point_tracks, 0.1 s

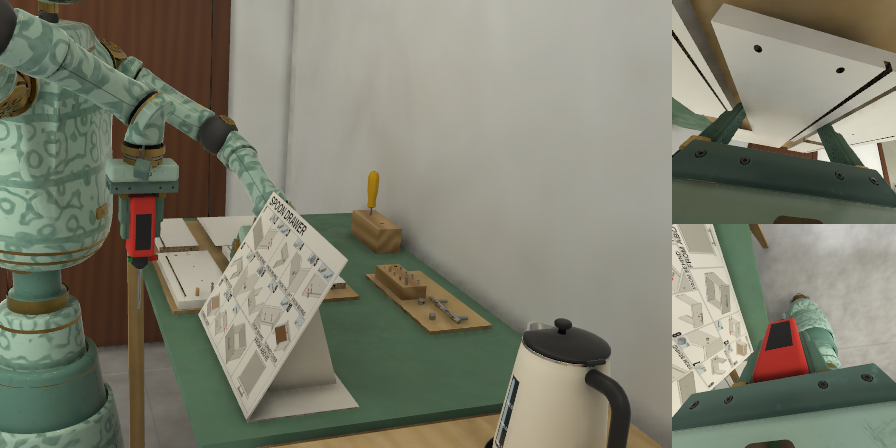R -333 10 1280, -12 94 33, -89 5 -45, 42. L -187 87 1767, -27 56 78, -94 5 -35, 100. Base. Camera 644, 7 -96 -28
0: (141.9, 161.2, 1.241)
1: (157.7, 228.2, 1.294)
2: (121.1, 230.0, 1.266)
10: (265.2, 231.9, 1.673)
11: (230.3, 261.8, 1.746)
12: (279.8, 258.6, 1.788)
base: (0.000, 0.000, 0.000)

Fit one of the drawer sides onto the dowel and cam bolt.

0: (141.6, 160.4, 1.241)
1: (154.6, 227.6, 1.292)
2: (123.8, 229.2, 1.269)
10: (260.8, 212.1, 1.672)
11: (228.6, 246.0, 1.742)
12: (274.1, 243.5, 1.780)
